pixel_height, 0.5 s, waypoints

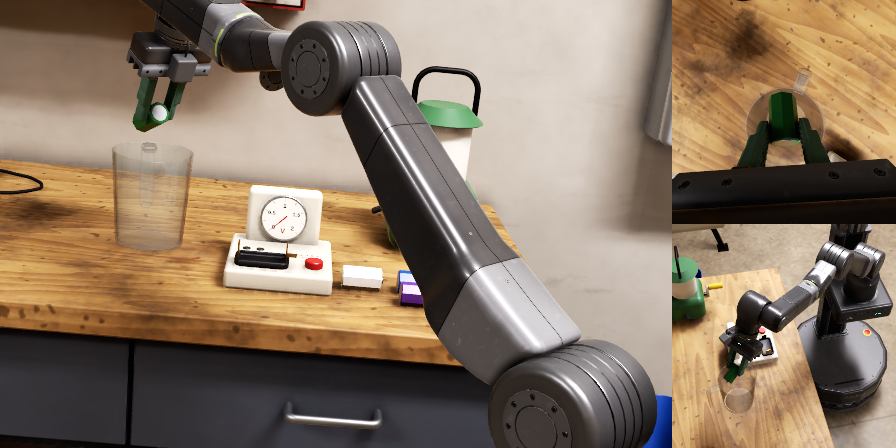R -238 285 1445, -24 92 30, 77 0 63, 33. Camera 490, 3 29 96, 100 -10 0

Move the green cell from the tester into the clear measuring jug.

R152158133491500492490
